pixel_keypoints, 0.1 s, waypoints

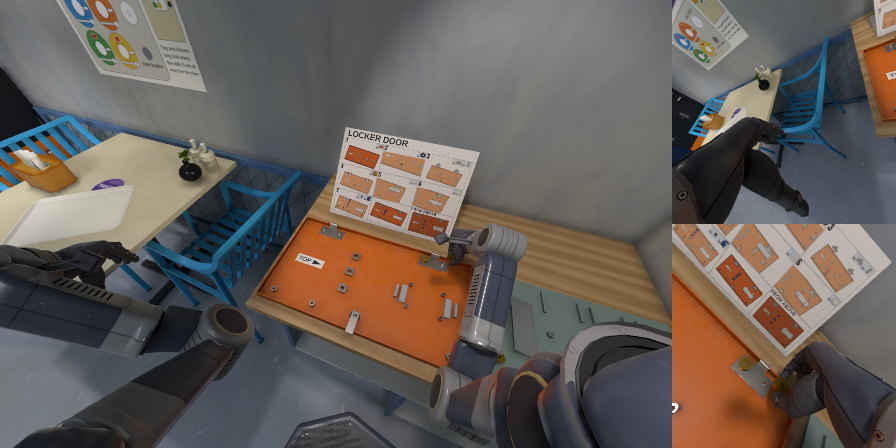R 334 97 738, 0 69 73, 18 -72 68, 9, tips 15 31 124, 15 64 125, 6 45 63, -10 42 56, -22 41 51. L -424 115 503, 0 69 73, 19 71 -67, 96, tips 15 12 123, 21 -106 124, 4 -106 125, -13 -107 122, -28 -104 102. Base. Camera 668, 0 -68 -73

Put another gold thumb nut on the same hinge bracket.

R623510525609554527609546519t501513496i502488496m500499501r500500500l501498501 L241528501 B500500500
